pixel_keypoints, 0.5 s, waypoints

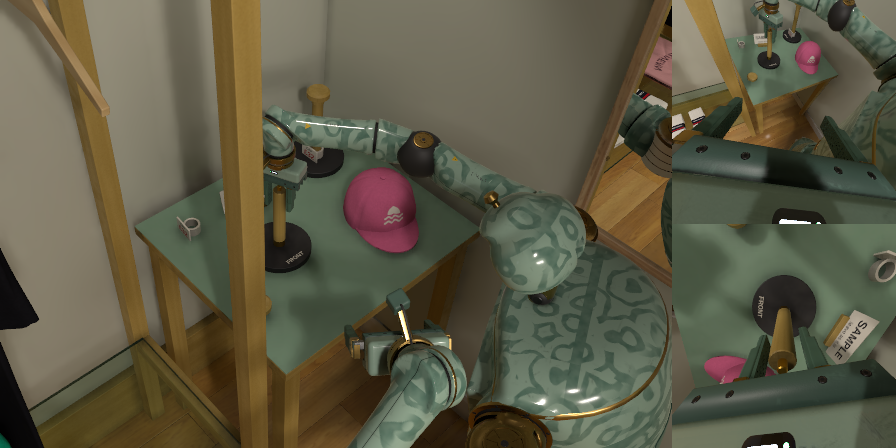R -125 -48 1706, -5 70 71, -92 -30 24, 41. L 79 158 1152, -16 -16 97, 99 -4 16, 110. Base. Camera 1349, 5 -69 -72

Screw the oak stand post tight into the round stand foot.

R442404500452468503434464497 L572697500 B500500500
